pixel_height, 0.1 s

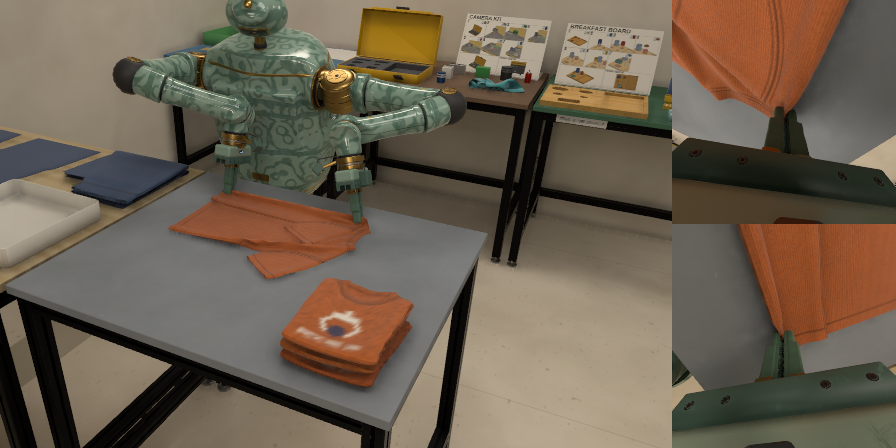R -272 664 1492, -12 96 -25, -40 -27 -87, 3. L 73 660 1329, 17 91 -37, 40 28 87, 4. Base. Camera 686, 1 45 89, 100 -3 0

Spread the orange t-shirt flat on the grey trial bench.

R229188021503500500499 L358216026502500499497 B500500500
